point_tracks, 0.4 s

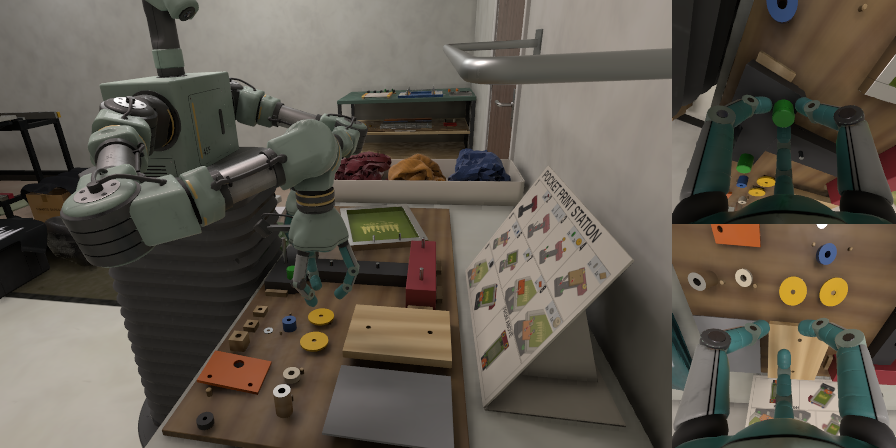R -22 111 714, 6 92 39, 59 -34 73, 38, tips 0 -27 147, 24 13 146, -23 13 147. L -71 51 1069, 5 92 39, 65 -33 69, 32, tips 0 24 146, 21 -12 146, -20 -12 147. Base. Camera 521, -6 -92 -39
0: (316.6, 223.7, 0.667)
1: (310.7, 297.4, 0.693)
2: (332.1, 281.6, 0.735)
3: (0.000, -0.027, 0.147)
4: (0.024, 0.013, 0.146)
5: (-0.023, 0.013, 0.147)
10: (303.0, 198.2, 1.022)
11: (314.0, 239.5, 1.086)
12: (299.7, 246.9, 1.051)
13: (0.000, 0.024, 0.146)
14: (0.021, -0.012, 0.146)
15: (-0.020, -0.012, 0.147)
base: (0.000, 0.000, 0.000)

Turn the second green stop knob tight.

0: (316.6, 223.6, 0.667)
1: (310.7, 297.5, 0.692)
2: (332.2, 281.6, 0.735)
5: (-0.023, 0.014, 0.147)
10: (303.0, 198.5, 1.022)
11: (313.3, 241.2, 1.078)
12: (300.3, 245.6, 1.059)
13: (0.000, 0.017, 0.146)
14: (0.015, -0.009, 0.146)
15: (-0.013, -0.008, 0.147)
